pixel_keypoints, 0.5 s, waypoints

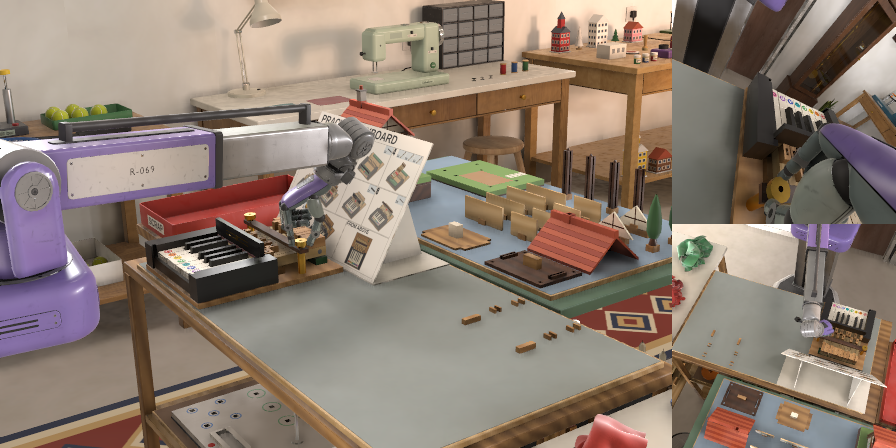R -71 32 1888, 3 95 32, -100 4 -2, 5, tips 15 30 122, 16 65 123, 6 35 83, -9 31 76, -18 32 67. Base. Camera 714, -4 -95 -31

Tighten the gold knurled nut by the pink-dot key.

R461437500467524496461521503t502510497i501489497m500497493r500498493l502499492 B500501500
